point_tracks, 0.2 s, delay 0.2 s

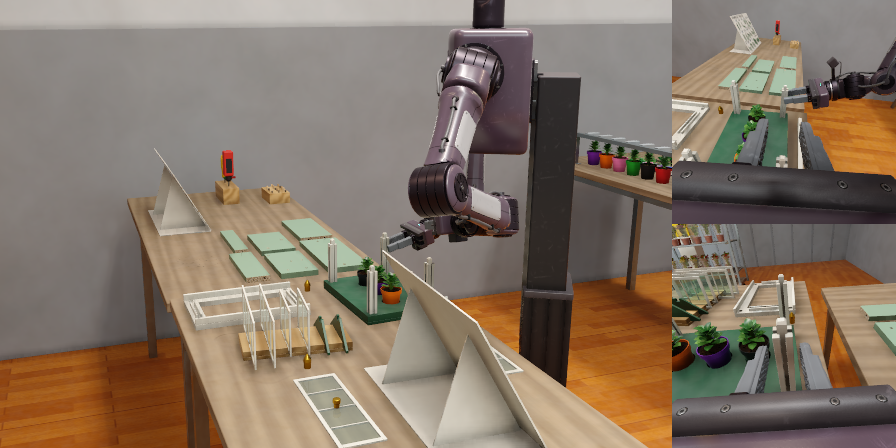R 149 62 2204, -89 36 -29, -38 -24 89, 34. L 247 1 1895, -36 4 93, 92 -10 37, 34. Base. Camera 732, -1 -97 -26
0: (423.3, 229.6, 2.239)
1: (391.6, 247.2, 2.180)
2: (383.1, 242.2, 2.229)
10: (460.9, 221.3, 1.784)
11: (445.2, 222.1, 1.905)
12: (425.9, 224.4, 1.885)
base: (0.000, 0.000, 0.000)

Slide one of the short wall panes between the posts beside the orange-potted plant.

0: (433.5, 224.3, 2.248)
1: (402.1, 241.6, 2.190)
2: (393.5, 236.8, 2.238)
10: (438.0, 217.7, 1.762)
11: (424.2, 226.6, 1.881)
12: (407.1, 228.6, 1.864)
